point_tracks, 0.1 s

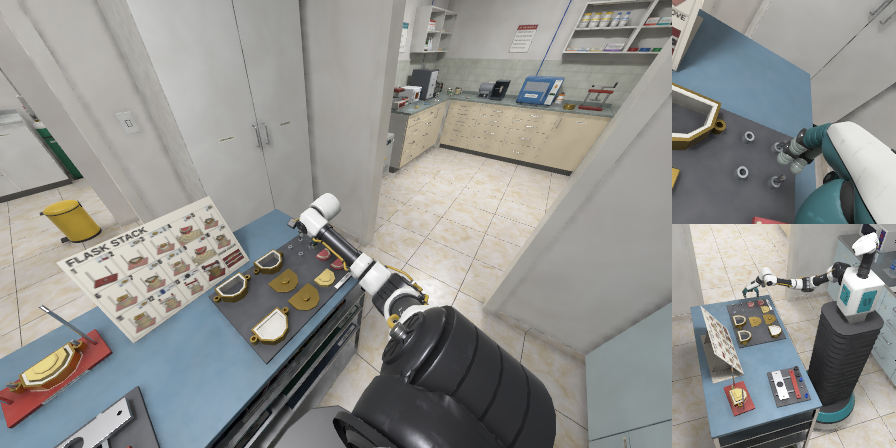R -102 57 836, -1 78 62, -55 -52 65, 69, tips 15 5 124, 24 89 126, 6 89 125, -10 40 66, -22 39 59. Base. Head -51 38. Camera 1558, 0 -79 -62
0: (305.5, 212.1, 0.762)
1: (313.6, 245.3, 0.807)
2: (302.3, 231.7, 0.865)
3: (0.015, 0.005, 0.124)
4: (0.024, 0.089, 0.126)
5: (0.006, 0.089, 0.125)
6: (-0.010, 0.040, 0.066)
7: (-0.022, 0.039, 0.059)
base: (0.000, 0.000, 0.000)
head: (-0.883, 0.663)

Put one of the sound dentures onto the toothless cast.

0: (307.9, 213.1, 0.772)
1: (315.7, 245.1, 0.820)
2: (304.4, 233.0, 0.873)
3: (0.015, 0.010, 0.124)
4: (0.024, 0.085, 0.126)
5: (0.006, 0.084, 0.125)
7: (-0.021, 0.039, 0.060)
base: (0.000, 0.000, -0.001)
